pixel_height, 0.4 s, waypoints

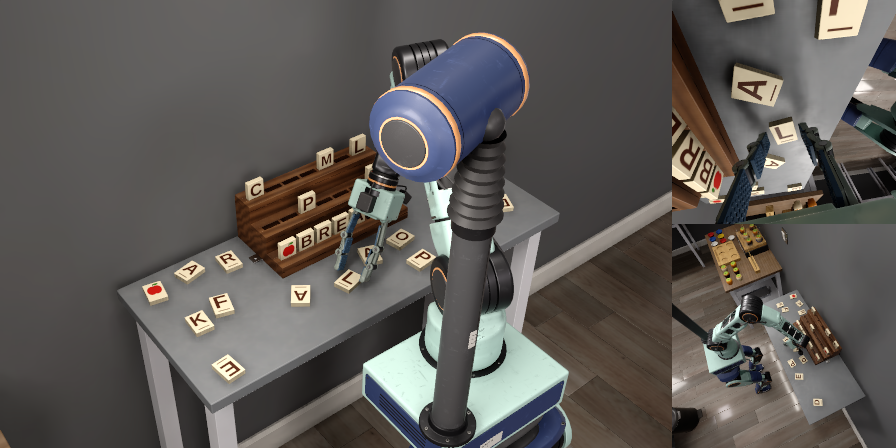R 43 1208 1379, -30 86 -41, 80 0 -60, 53. Base. Camera 1245, 0 62 78, 100 0 0

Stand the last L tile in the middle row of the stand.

R353269026500500500500 B500500500
